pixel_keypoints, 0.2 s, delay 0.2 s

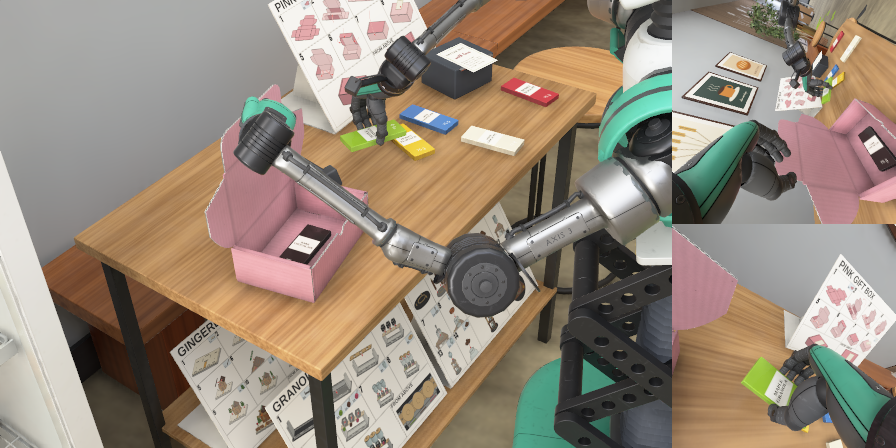R 67 -177 1732, 6 78 62, -52 -51 69, 44, tips 15 17 124, 21 77 125, 4 75 125, -12 74 122, -27 73 109. L -113 -109 1361, -37 36 86, -35 80 -49, 22, tips 15 -28 124, 21 -65 125, 4 -65 125, -12 -67 122, -28 -68 109. Base. Camera 1040, -6 -78 -62

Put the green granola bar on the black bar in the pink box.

R503310460516402466497387457t499514498i500494499m500495499r500497499l500501500 L450336500420405501429376499t500500500i500500500m500500500r500500500l500500500
